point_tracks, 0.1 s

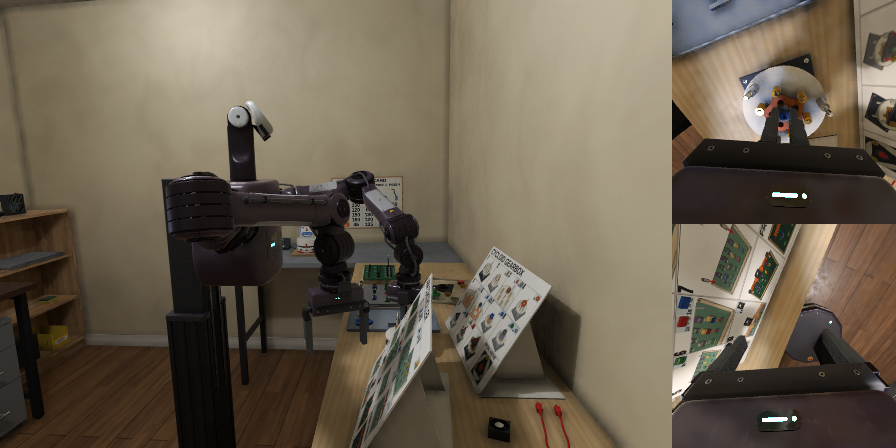R 2 253 859, 3 99 15, -95 8 -30, 110. L 208 290 1146, 3 99 15, 87 5 -48, 14. Base. Camera 545, -3 -99 -15
0: (334.4, 287.2, 0.841)
1: (364.4, 336.3, 0.878)
2: (306.6, 346.2, 0.840)
10: (407.4, 284.1, 1.127)
11: (413.3, 325.5, 1.137)
12: (402.0, 323.6, 1.154)
base: (0.000, 0.000, 0.000)

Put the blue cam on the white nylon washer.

0: (334.3, 287.2, 0.841)
1: (364.3, 336.3, 0.878)
2: (306.5, 346.1, 0.840)
10: (407.2, 284.7, 1.127)
11: (411.0, 325.8, 1.140)
12: (404.4, 324.6, 1.150)
